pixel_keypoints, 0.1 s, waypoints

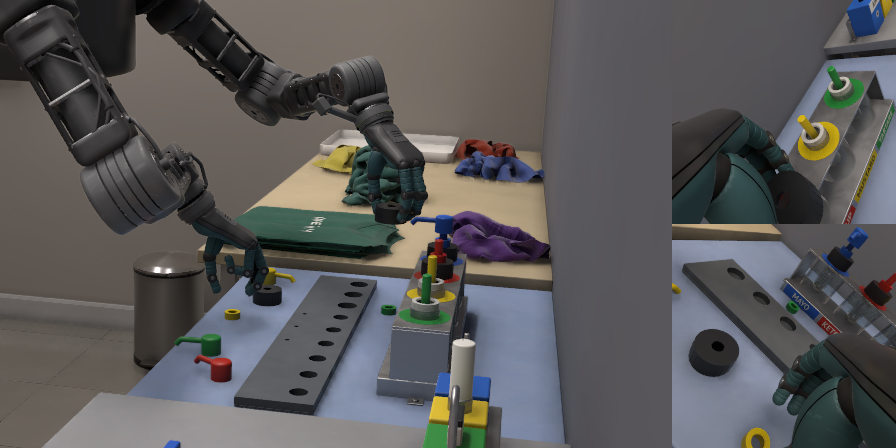R -172 103 1710, -4 97 23, 100 2 9, 40, tips 15 19 125, 24 74 125, 6 74 126, -10 40 66. L 90 -23 1634, -4 97 23, -71 -19 68, 44, tips 15 -16 124, 24 -75 125, 7 -75 125, -11 -43 56. Base. Camera 559, 4 -97 -23

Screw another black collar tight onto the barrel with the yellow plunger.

R398487500378590500417591500t500500500i500500500m500501500r500500500 L566367491549474487573482495t501480496i499511498m499510497r500500500 B500500500
